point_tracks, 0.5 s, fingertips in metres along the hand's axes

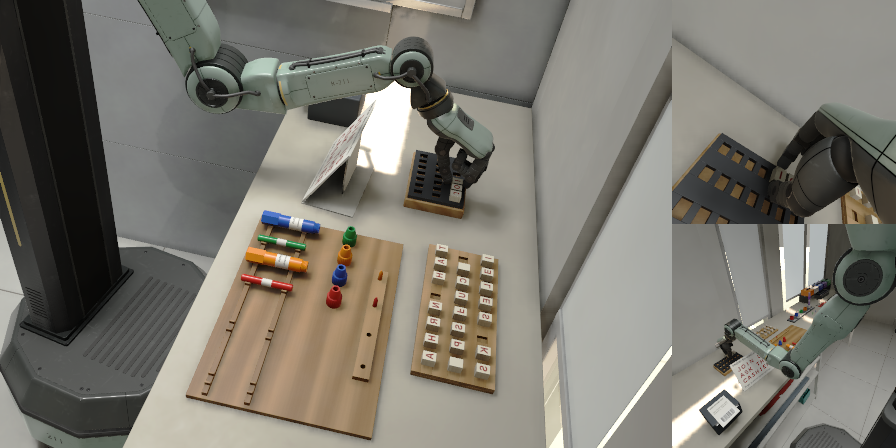R 234 -87 1268, -8 74 67, 97 22 -13, 8, tips 20 38 148, 21 76 150, 9 54 76, -14 52 67. Base. Camera 805, 11 -74 -67
0: (470.6, 124.8, 1.188)
1: (449.7, 175.9, 1.270)
2: (464.0, 179.0, 1.266)
3 thumb: (0.020, 0.038, 0.148)
4 index: (0.021, 0.076, 0.150)
5 middle: (0.009, 0.054, 0.076)
6 ring: (-0.014, 0.052, 0.067)
base: (0.000, 0.000, 0.000)

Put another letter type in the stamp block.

0: (473.3, 116.7, 1.157)
1: (451.2, 169.4, 1.239)
2: (467.1, 172.9, 1.235)
3 thumb: (0.020, 0.035, 0.148)
5 middle: (0.009, 0.053, 0.082)
6 ring: (-0.014, 0.050, 0.072)
